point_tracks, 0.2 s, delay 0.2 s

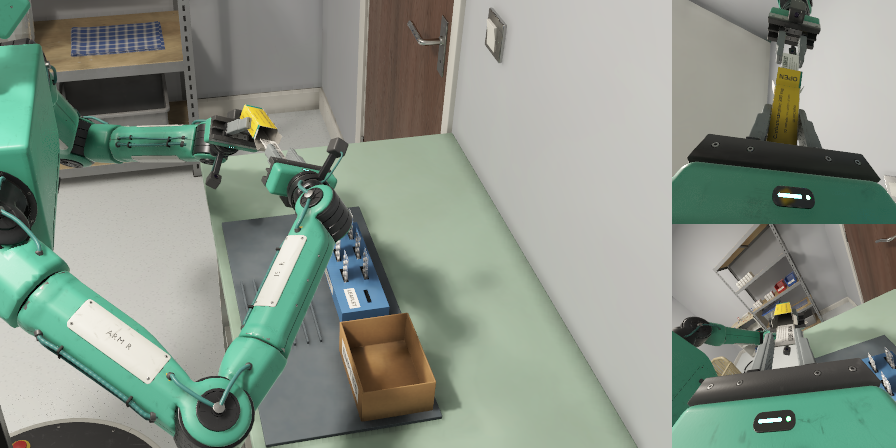R -95 -121 1601, -36 -51 78, 86 14 49, 30. L -144 -180 1703, 51 -7 -86, 85 15 50, 36. Base. Camera 1214, 2 -79 -61
0: (303.7, 186.4, 1.508)
1: (267.4, 150.5, 1.589)
2: (292.9, 155.6, 1.614)
10: (229.6, 135.2, 1.806)
11: (270.4, 128.3, 1.717)
12: (242.9, 122.2, 1.689)
base: (0.000, 0.000, 0.000)

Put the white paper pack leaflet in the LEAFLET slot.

0: (307.4, 177.6, 1.452)
1: (281.7, 151.3, 1.554)
2: (306.1, 163.2, 1.570)
10: (231.5, 135.1, 1.808)
11: (269.6, 127.4, 1.715)
12: (244.1, 123.1, 1.691)
